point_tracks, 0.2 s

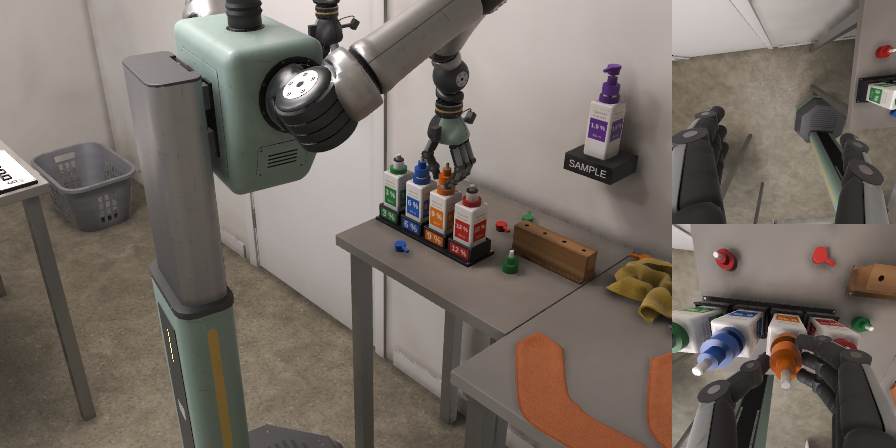R 249 -111 1621, 3 88 48, 76 29 -58, 31, tips 0 -23 144, 23 22 145, 0 25 147, -23 21 145. L -18 -400 1890, 3 88 48, 48 41 -78, 126, tips 0 76 145, 23 -74 147, 0 -74 147, -23 -74 147. Base. Camera 1720, -3 -87 -48
0: (447.2, 124.5, 1.563)
1: (435.2, 171.4, 1.636)
2: (454.3, 177.1, 1.606)
3: (0.000, -0.023, 0.144)
4: (0.023, 0.022, 0.145)
5: (0.000, 0.025, 0.147)
6: (-0.023, 0.021, 0.145)
10: (326.5, 26.4, 1.832)
11: (341.6, 79.0, 1.833)
12: (315.6, 65.4, 1.947)
13: (0.000, 0.076, 0.145)
14: (0.023, -0.074, 0.147)
15: (0.000, -0.074, 0.147)
16: (-0.023, -0.074, 0.147)
base: (0.000, 0.000, 0.000)

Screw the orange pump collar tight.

0: (447.7, 124.8, 1.564)
1: (440.4, 171.8, 1.635)
2: (449.9, 177.2, 1.608)
3: (0.000, -0.006, 0.137)
4: (0.023, 0.015, 0.143)
5: (0.000, 0.012, 0.143)
6: (-0.023, 0.014, 0.143)
